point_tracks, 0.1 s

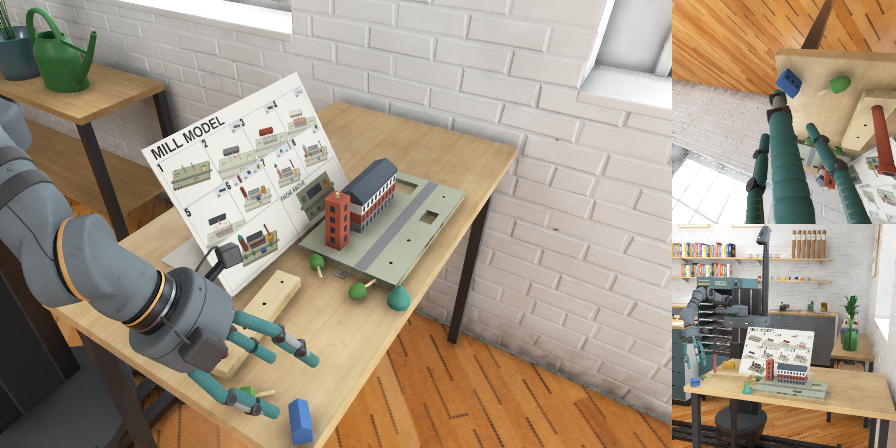R -70 196 625, 58 55 61, -80 52 30, 76. Base. Camera 650, 0 -79 -61
0: (213.4, 336.0, 0.552)
1: (309.9, 357.3, 0.610)
2: (253.1, 388.5, 0.639)
base: (0.000, 0.000, 0.000)

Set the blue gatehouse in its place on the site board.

0: (221.2, 351.7, 0.555)
1: (315.6, 373.3, 0.613)
2: (258.0, 407.6, 0.636)
